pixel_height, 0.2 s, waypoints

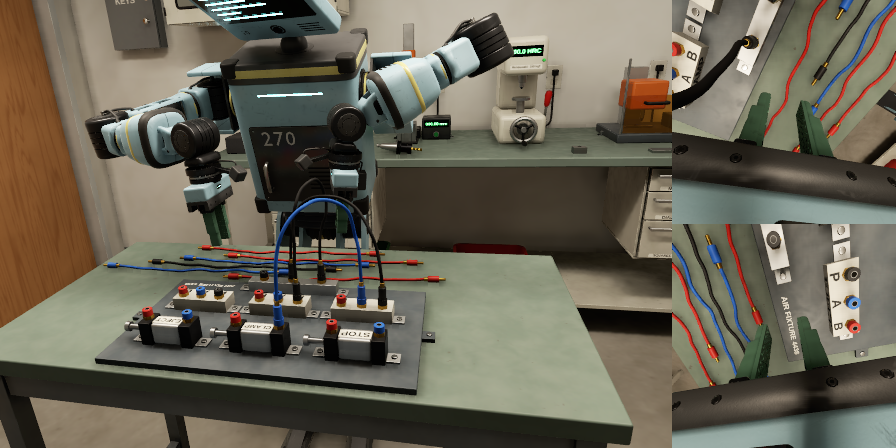R -261 351 936, 10 99 -2, -22 0 -98, 30. L -8 339 941, -10 100 -1, -6 0 100, 30. Base. Camera 478, -2 34 94, 100 6 0

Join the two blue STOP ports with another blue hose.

R212233122505499518500 L344224132500506482500 B500500500
